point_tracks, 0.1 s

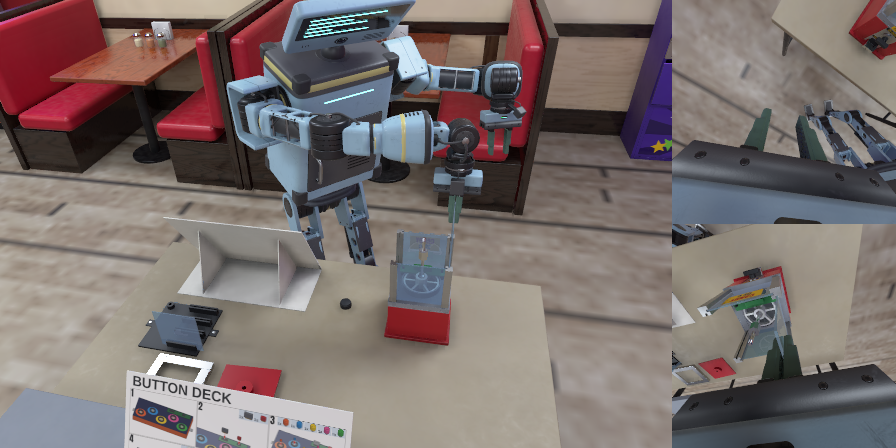R 293 -17 1245, 1 90 44, 97 9 -21, 2. L 494 -225 1523, 6 90 44, -99 10 -6, 36. Base. Camera 1074, -5 -81 -58
0: (457.5, 170.8, 1.192)
1: (448.3, 215.9, 1.247)
2: (457.4, 216.7, 1.242)
10: (500.4, 109.8, 1.471)
11: (488.3, 149.9, 1.521)
12: (506.1, 148.3, 1.525)
base: (0.000, 0.000, 0.000)

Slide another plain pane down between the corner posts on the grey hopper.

0: (456.8, 171.7, 1.194)
1: (448.1, 216.8, 1.249)
2: (456.3, 217.5, 1.245)
10: (500.2, 109.9, 1.471)
11: (488.2, 150.1, 1.522)
12: (506.0, 148.4, 1.525)
